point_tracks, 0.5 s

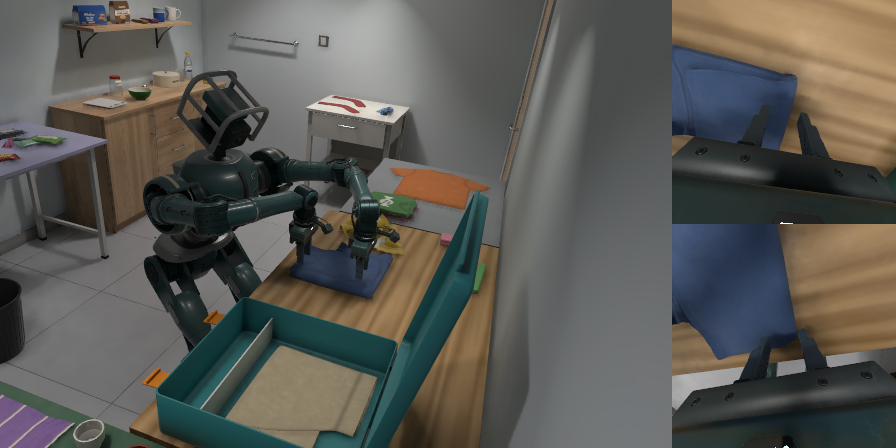R -100 98 1525, -5 84 54, -36 48 -80, 40. L 78 139 1468, -5 85 53, -36 48 -80, 40. Base. Camera 1646, 9 -89 -45
0: (303.6, 221.8, 1.461)
1: (306.9, 249.2, 1.549)
2: (298.9, 259.4, 1.501)
10: (364.2, 235.9, 1.405)
11: (357.7, 274.8, 1.444)
12: (364.0, 263.8, 1.492)
base: (0.000, 0.000, 0.000)

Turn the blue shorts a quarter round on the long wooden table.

0: (300.0, 231.0, 1.468)
1: (305.0, 255.3, 1.562)
2: (296.7, 267.4, 1.515)
10: (360.6, 246.3, 1.415)
11: (354.9, 283.8, 1.460)
12: (361.6, 271.1, 1.508)
